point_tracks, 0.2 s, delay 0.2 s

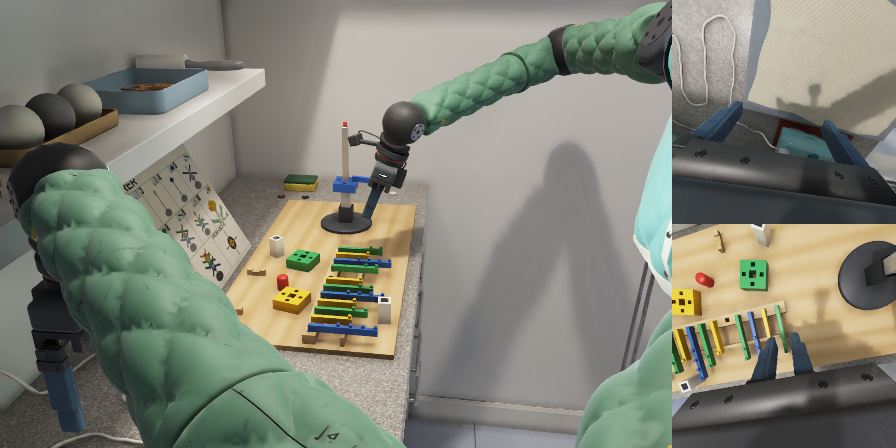R 71 -30 1346, -32 84 43, 17 -39 90, 20. L -243 161 640, 2 92 40, -14 39 -91, 110. Base. Camera 642, -2 -92 -40
0: (387.4, 160.5, 1.295)
1: (366.5, 212.8, 1.328)
2: (368.8, 206.1, 1.364)
10: (79.6, 276.3, 0.593)
11: (67.8, 421.6, 0.581)
12: (128.6, 342.8, 0.699)
base: (0.000, 0.000, 0.000)

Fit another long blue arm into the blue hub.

0: (385.1, 184.9, 1.252)
1: (363.7, 238.3, 1.285)
2: (366.1, 230.7, 1.321)
10: (79.4, 276.7, 0.593)
11: (67.8, 422.0, 0.581)
12: (128.5, 343.0, 0.699)
